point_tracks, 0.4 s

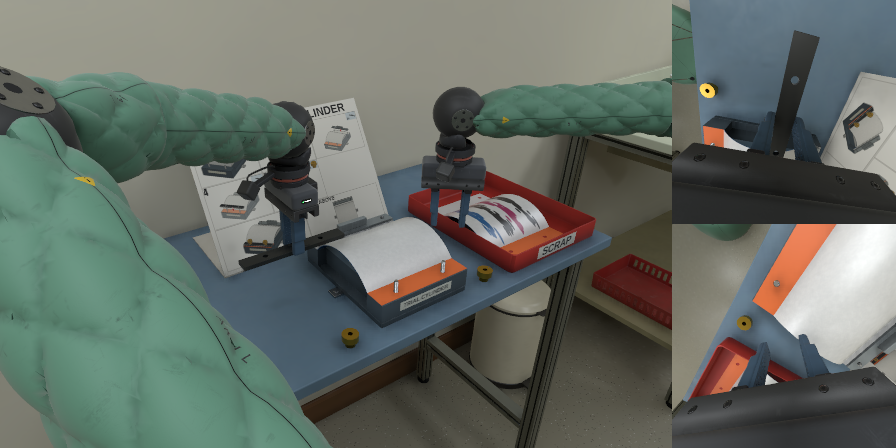R 215 -9 982, 2 87 49, -99 -6 14, 41. L -75 34 903, 1 87 49, -53 -41 74, 26. Base. Camera 597, -2 -87 -49
0: (452.9, 159.9, 0.923)
1: (463.3, 219.1, 0.977)
2: (430.9, 217.2, 0.986)
10: (288.6, 180.2, 0.845)
11: (286.6, 236.7, 0.920)
12: (298.7, 247.9, 0.886)
base: (0.000, 0.000, 0.000)

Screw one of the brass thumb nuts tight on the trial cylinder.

0: (495.5, 176.4, 0.906)
1: (502.5, 233.4, 0.968)
2: (471.9, 236.8, 0.959)
10: (351.9, 180.0, 0.837)
11: (347.4, 238.9, 0.906)
12: (356.8, 246.2, 0.884)
